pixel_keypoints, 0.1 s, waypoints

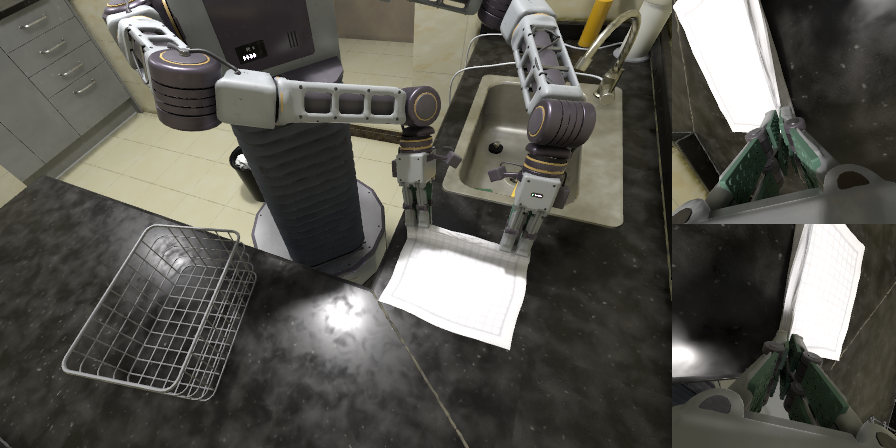R 178 -12 738, 12 92 36, -54 37 -76, 3. L 349 40 664, -7 89 46, 44 -39 81, 3. Camera 1408, -14 -60 -78

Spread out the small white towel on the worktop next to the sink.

R585397572588472565586475573 L698427581678505570678511579
